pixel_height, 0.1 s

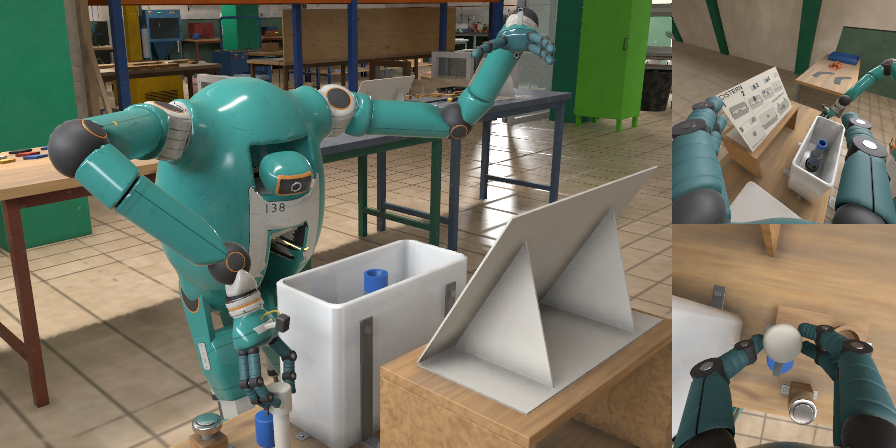R -106 613 1043, 33 92 -23, -56 0 -83, 35, tips 0 -29 145, 12 23 147, -12 25 147. L 361 88 1464, -30 24 -92, -95 -1 31, 126, tips 0 75 145, 12 -74 147, -12 -74 147. Base. Camera 774, 0 29 96, 100 2 0

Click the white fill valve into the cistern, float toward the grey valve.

R278392161500500500483t500516495i500490497m500488496 L512053686500500500500 B500500500
